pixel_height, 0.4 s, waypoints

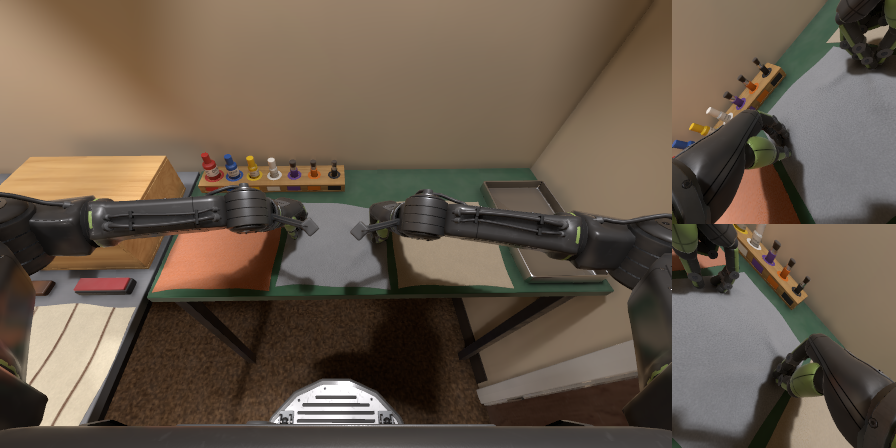R 100 529 371, 0 100 0, -25 0 97, 0, tips 14 44 124, 23 47 125, 6 57 125, -10 40 61, -21 40 55. L -100 529 379, 0 100 -1, -30 -1 -95, 13, tips 15 -49 124, 23 -79 126, 6 -75 125, -10 -40 66, -21 -39 60. Base. Head 0 52. Camera 544, 0 79 62, 100 0 0

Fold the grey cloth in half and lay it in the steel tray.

R377238012500500500500t503520491i498491496m499491496r500501497l500500497 L293236012499500501487t503479491i499511498m500511497r501500497l500500497 E499500
